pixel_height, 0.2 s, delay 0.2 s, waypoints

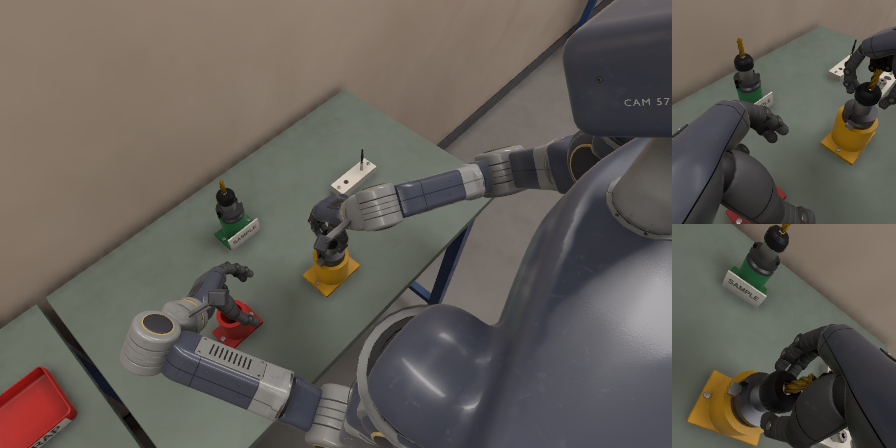R -22 816 533, 0 100 0, -65 1 76, 43, tips 15 18 124, 23 76 125, 6 75 125, -10 42 56, -22 42 51. L -171 779 381, 55 82 17, 28 1 -96, 81, tips 15 1 124, 23 -95 126, 6 -94 126, -10 -41 66, -22 -39 59. Base. Camera 962, -1 82 57, 100 1 0

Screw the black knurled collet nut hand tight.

R330237146500402500501t500499500i500501500m500500500r500498506l501498505 L248296182500500500499t500500500i500499500m500500500r500500500l500500500 B500500500
